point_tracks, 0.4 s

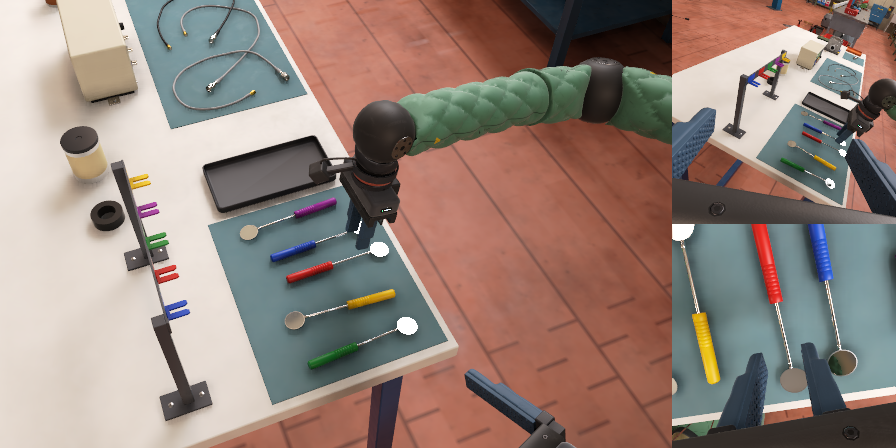R 36 15 1111, -15 70 69, -39 -69 61, 30. L 80 174 578, -62 -39 68, 75 -54 38, 110. Camera 1786, 0 -64 -77
0: (370.9, 177.3, 1.027)
1: (363.1, 243.4, 1.095)
2: (350.7, 221.9, 1.126)
10: (547.6, 526.2, 0.496)
11: (481.5, 380.4, 0.603)
12: (373.8, 480.7, 0.554)

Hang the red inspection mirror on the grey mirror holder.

0: (363.0, 194.2, 1.041)
1: (357.6, 256.5, 1.114)
2: (345.7, 234.4, 1.144)
10: (548.7, 525.7, 0.496)
11: (482.3, 380.0, 0.603)
12: (374.7, 480.1, 0.554)
